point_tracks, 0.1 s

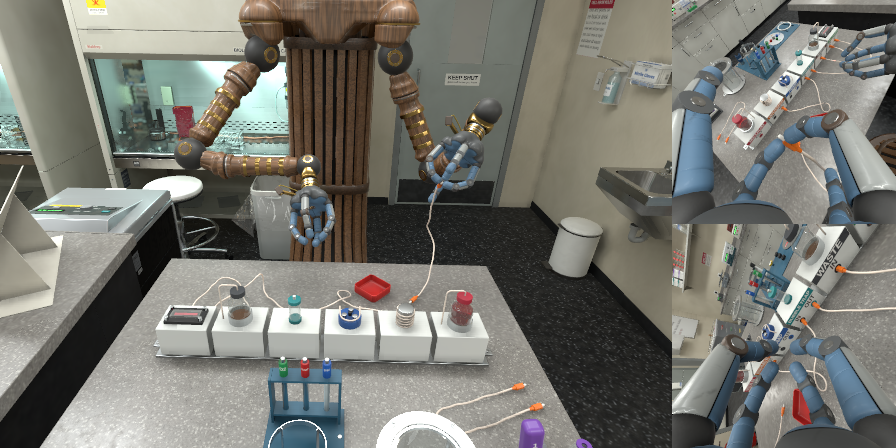R -69 40 1206, 8 83 -55, 27 52 81, 30, tips 0 -25 179, 25 0 179, 0 25 178, -25 0 179. L 298 -111 1147, -56 80 -22, -83 -53 17, 6, tips 0 13 162, 116 0 177, 0 -12 162, -115 0 177. Base. Camera 812, 2 -88 -47
0: (310.1, 204.2, 1.272)
1: (309.2, 232.2, 1.186)
2: (314.5, 240.4, 1.226)
3: (0.000, -0.025, 0.179)
4: (0.025, 0.000, 0.179)
5: (0.000, 0.025, 0.178)
6: (-0.025, 0.000, 0.179)
10: (460.2, 152.0, 1.173)
11: (435.6, 181.8, 1.149)
12: (443.6, 186.5, 1.145)
13: (0.000, 0.013, 0.162)
14: (0.116, 0.000, 0.177)
15: (0.000, -0.012, 0.162)
16: (-0.115, 0.000, 0.177)
base: (0.000, 0.000, 0.000)

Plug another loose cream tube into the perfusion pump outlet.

0: (310.0, 204.2, 1.272)
1: (309.1, 232.3, 1.186)
2: (314.4, 240.4, 1.226)
3: (0.000, -0.025, 0.178)
5: (0.000, 0.025, 0.179)
10: (464.2, 147.3, 1.167)
11: (439.9, 175.2, 1.134)
12: (445.6, 179.4, 1.133)
13: (0.000, 0.006, 0.156)
15: (-0.001, 0.000, 0.154)
